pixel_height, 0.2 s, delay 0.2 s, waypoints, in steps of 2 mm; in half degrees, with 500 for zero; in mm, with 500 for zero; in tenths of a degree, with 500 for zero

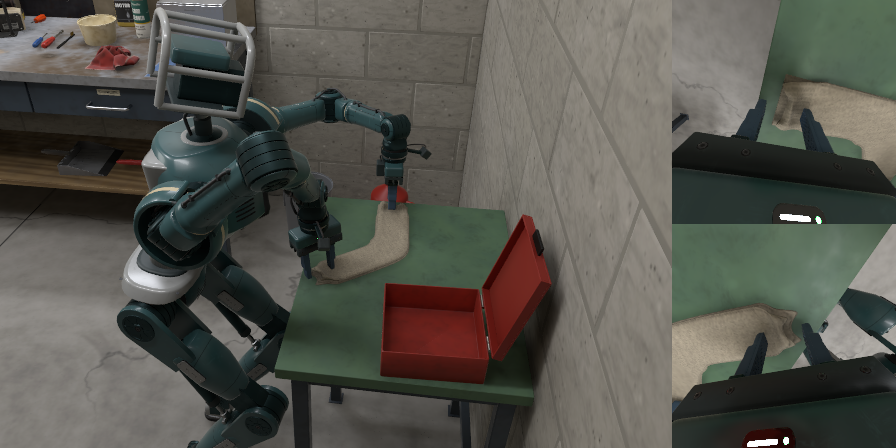R -34 894 1098, 8 100 3, -87 9 -49, 49. L 156 896 1391, 0 100 -9, -5 -9 -99, 49. Base. Camera 1743, 0 57 82, 100 0 0

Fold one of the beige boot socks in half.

R321273415500501500489 L390207414500500500488
